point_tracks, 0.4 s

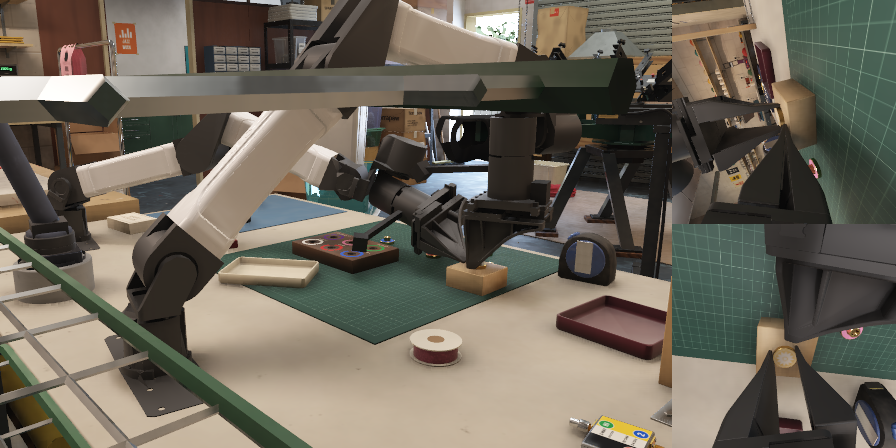R 191 47 831, 2 97 23, 48 -21 85, 24. L 176 47 854, 70 42 -58, 7 77 64, 0. Camera 1131, -1 -97 -23
0: (476.2, 170.9, 0.803)
1: (468.5, 261.4, 0.812)
2: (477.6, 253.2, 0.849)
10: (395.1, 220.6, 0.924)
11: (458.4, 261.2, 0.860)
12: (459.3, 250.8, 0.848)

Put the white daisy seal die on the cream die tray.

0: (478.0, 166.7, 0.803)
1: (470.3, 256.3, 0.816)
2: (477.3, 250.4, 0.844)
10: (395.1, 220.5, 0.924)
11: (458.4, 261.2, 0.861)
12: (459.3, 250.8, 0.848)
